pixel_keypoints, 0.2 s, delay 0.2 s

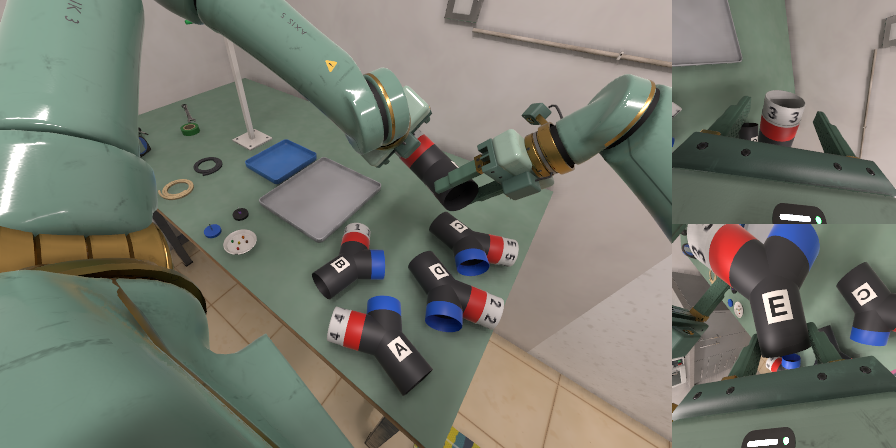R 203 -54 467, -57 31 76, 82 26 51, 61. L 122 -155 500, 40 -14 91, 65 -65 -39, 88. Camera 508, 0 -68 -73

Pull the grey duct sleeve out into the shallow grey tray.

R696400500605440505630461495 L554359565589341552547405549
